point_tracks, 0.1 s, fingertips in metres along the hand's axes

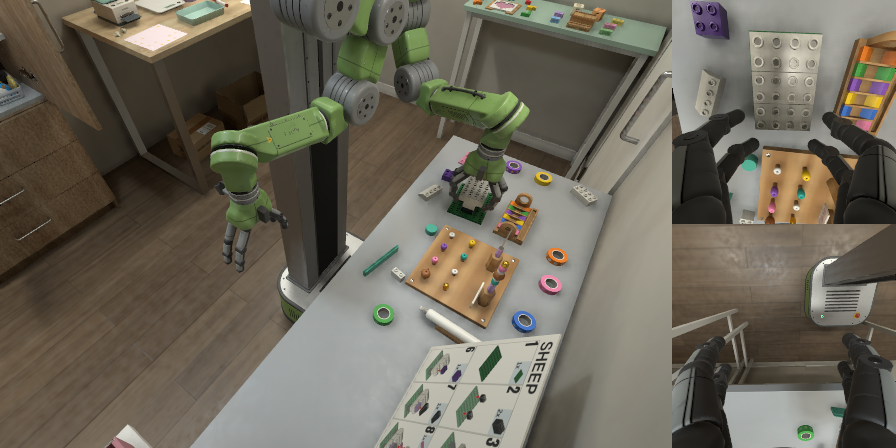R -179 39 864, 0 65 76, 58 -62 52, 126, tips 18 -74 147, 18 74 147, -18 74 147, -18 -74 147. L 358 -68 996, 1 65 76, 87 37 -32, 87, tips 18 50 146, 18 -52 147, -18 -37 146, -18 37 146. Base. Camera 786, 0 -65 -76
0: (247.0, 204.0, 0.773)
1: (233.3, 261.7, 0.826)
2: (277.6, 220.1, 0.903)
3 thumb: (0.018, -0.074, 0.147)
4 index: (0.018, 0.074, 0.147)
5 middle: (-0.018, 0.074, 0.147)
6 ring: (-0.018, -0.074, 0.147)
10: (485.0, 161.9, 0.905)
11: (491.8, 204.4, 0.979)
12: (451.8, 190.1, 1.014)
13 thumb: (0.018, 0.050, 0.146)
14 index: (0.018, -0.052, 0.147)
15 middle: (-0.018, -0.037, 0.146)
16 ring: (-0.018, 0.037, 0.146)
base: (0.000, 0.000, 0.000)

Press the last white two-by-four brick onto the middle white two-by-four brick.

0: (247.0, 204.0, 0.773)
1: (233.4, 261.7, 0.826)
2: (277.6, 220.2, 0.903)
10: (488.0, 156.3, 0.891)
11: (493.9, 199.4, 0.967)
12: (454.8, 185.8, 0.999)
13 thumb: (0.018, 0.048, 0.147)
14 index: (0.018, -0.049, 0.147)
15 middle: (-0.018, -0.046, 0.147)
16 ring: (-0.018, 0.046, 0.147)
